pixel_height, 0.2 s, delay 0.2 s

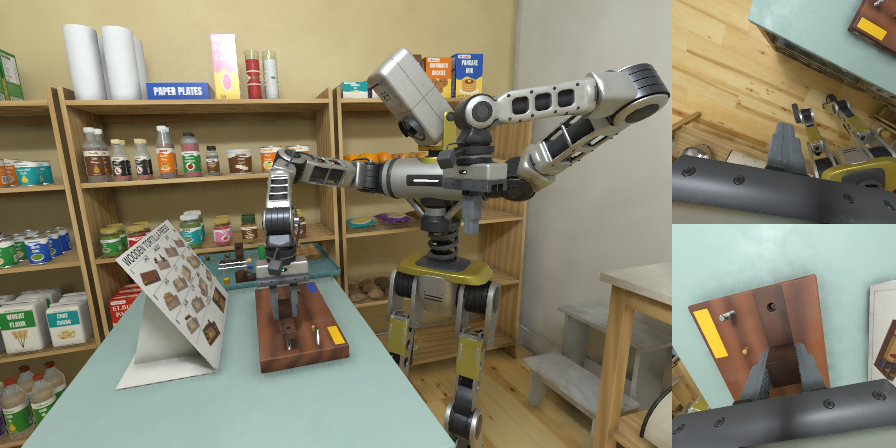R -131 348 732, -1 100 0, -97 -1 -25, 30. L 251 152 648, 0 100 0, -43 0 90, 0. Base. Camera 439, -1 20 98, 100 4 0

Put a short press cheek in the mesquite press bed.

R284315081500500499490 L470227288 B500500500
